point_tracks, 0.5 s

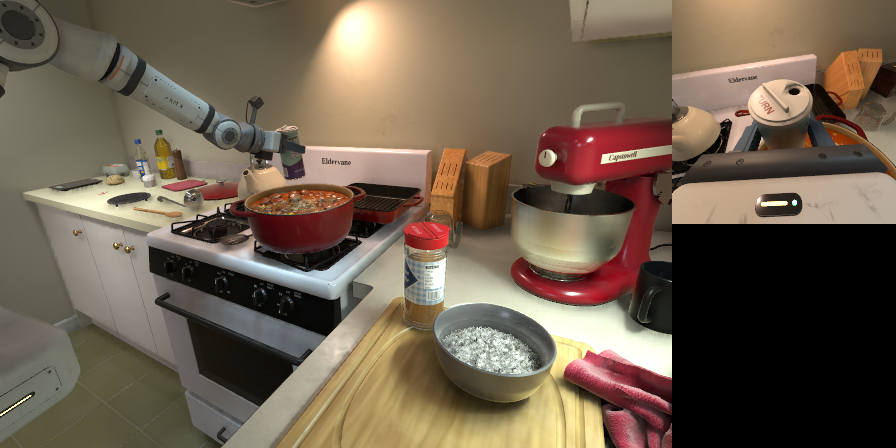R -120 -208 976, 62 1 78, 77 19 -61, 58. Camera 418, -6 -94 -35
0: (256.6, 138.9, 0.882)
1: (281.6, 146.8, 1.000)
2: (301.3, 148.4, 0.951)

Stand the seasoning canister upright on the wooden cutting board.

0: (257.4, 140.1, 0.855)
1: (284.9, 148.1, 0.970)
2: (303.8, 150.0, 0.922)
